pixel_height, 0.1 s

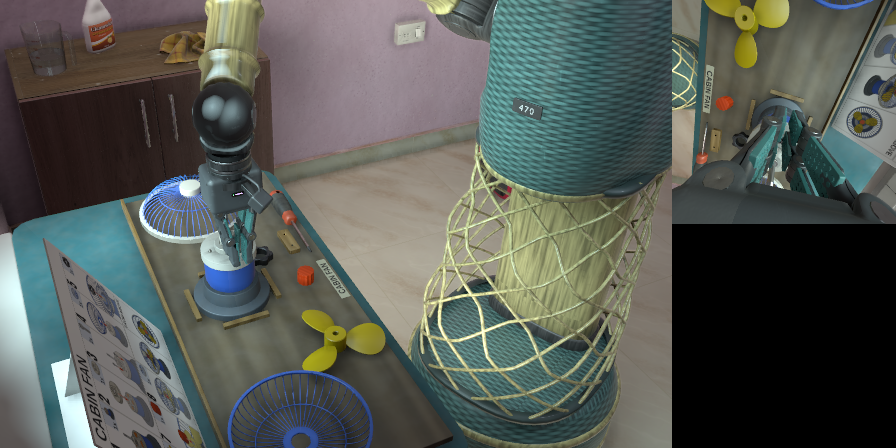R -140 711 902, 1 100 1, -90 2 -43, 7. Camera 864, 1 59 81, 100 -2 0

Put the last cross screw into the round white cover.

R237249147500500499493
